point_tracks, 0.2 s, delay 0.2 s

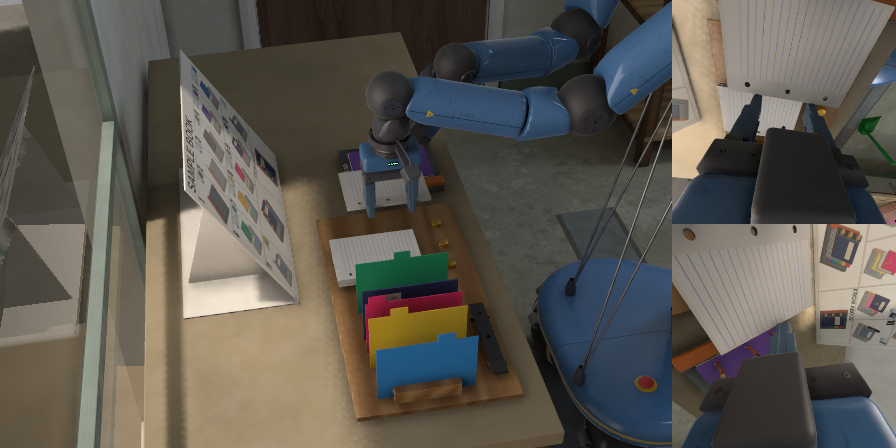R 75 -118 1722, -59 70 40, -79 -39 -47, 0. L 94 -33 1623, 4 75 65, 99 -13 9, 60. Base. Camera 1109, -5 -77 -64
0: (417.4, 108.7, 1.674)
1: (380.4, 160.4, 1.727)
2: (371.9, 155.7, 1.717)
10: (389.2, 147.5, 1.544)
11: (412.7, 200.9, 1.626)
12: (366.6, 207.0, 1.620)
base: (0.000, 0.000, 0.000)

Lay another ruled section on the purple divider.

0: (421.1, 82.5, 1.736)
1: (385.4, 133.5, 1.788)
2: (377.2, 128.8, 1.779)
10: (393.8, 116.0, 1.609)
11: (416.0, 168.3, 1.692)
12: (371.9, 174.0, 1.686)
